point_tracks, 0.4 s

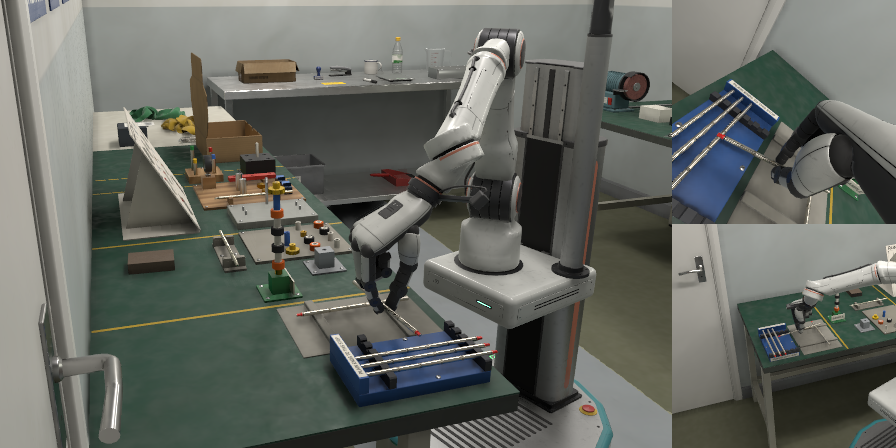R 85 137 1203, -1 94 34, -93 12 -34, 0, tips 21 54 176, 23 78 178, 9 63 89, -14 60 80, -31 60 73. Base. Camera 600, 0 -94 -33
0: (385.5, 237.4, 1.162)
1: (388.6, 300.0, 1.206)
2: (378.2, 301.8, 1.200)
3: (0.021, 0.054, 0.176)
4: (0.023, 0.078, 0.178)
5: (0.009, 0.063, 0.089)
6: (-0.014, 0.060, 0.080)
7: (-0.031, 0.060, 0.073)
base: (0.000, 0.000, 0.000)

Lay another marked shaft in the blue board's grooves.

0: (394.6, 240.5, 1.146)
1: (396.0, 303.5, 1.192)
2: (389.1, 307.3, 1.178)
3: (0.022, 0.062, 0.174)
4: (0.024, 0.070, 0.175)
5: (0.009, 0.063, 0.090)
6: (-0.015, 0.061, 0.079)
